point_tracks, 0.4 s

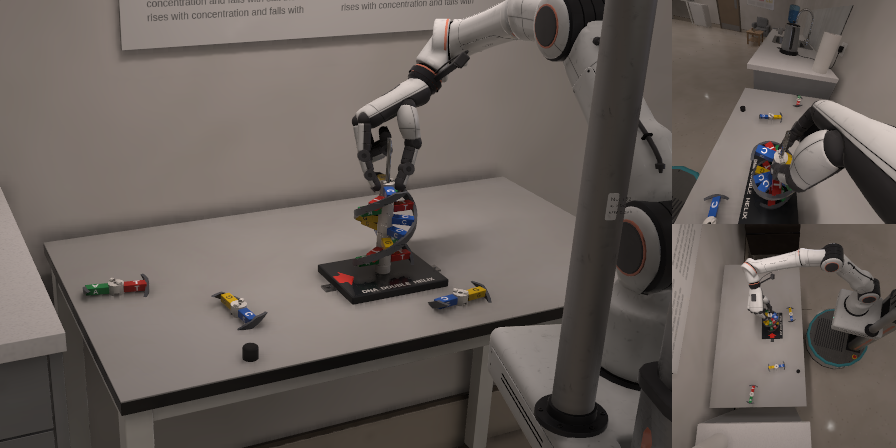R 90 -78 1750, 2 100 -2, -99 1 -17, 11, tips 22 42 176, 23 86 178, 10 64 89, -15 61 79, -31 59 72. Camera 794, 3 -92 -38
0: (383.8, 113.3, 1.753)
1: (393.6, 179.6, 1.753)
2: (376.6, 179.7, 1.748)
3: (0.022, 0.042, 0.176)
4: (0.023, 0.086, 0.178)
5: (0.010, 0.064, 0.089)
6: (-0.015, 0.061, 0.079)
7: (-0.031, 0.059, 0.072)

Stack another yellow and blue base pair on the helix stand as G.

0: (384.0, 108.7, 1.750)
1: (395.1, 175.1, 1.750)
2: (375.6, 175.2, 1.744)
3: (0.022, 0.040, 0.176)
4: (0.022, 0.089, 0.179)
7: (-0.030, 0.059, 0.072)
